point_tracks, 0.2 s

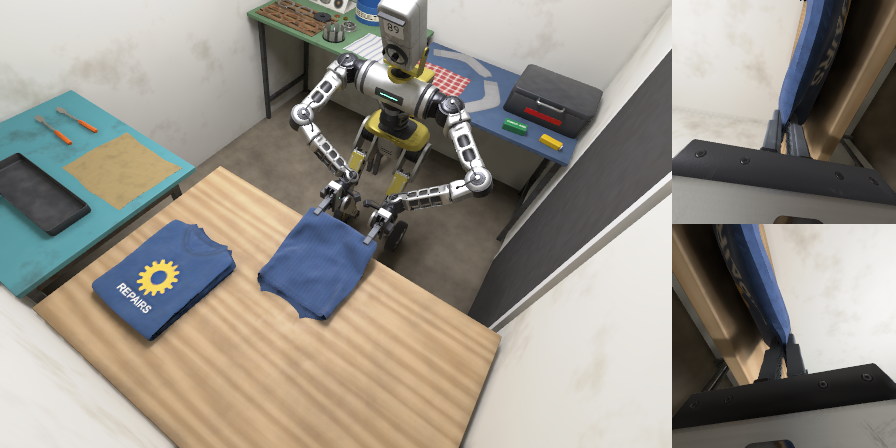R -66 -36 1265, -56 66 -50, 6 -57 -82, 8. L 104 64 1209, -56 67 -50, -6 57 82, 8. Base. Camera 1841, 8 -59 -80
0: (335.3, 191.6, 1.325)
1: (316.3, 215.0, 1.277)
2: (316.5, 210.3, 1.254)
10: (383.2, 218.5, 1.268)
11: (365.3, 244.1, 1.220)
12: (366.3, 239.8, 1.197)
base: (0.000, 0.000, 0.000)

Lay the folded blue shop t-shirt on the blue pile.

0: (334.5, 188.0, 1.302)
1: (315.2, 211.9, 1.255)
2: (315.2, 207.6, 1.234)
10: (383.5, 215.2, 1.244)
11: (365.2, 241.4, 1.198)
12: (366.1, 237.4, 1.176)
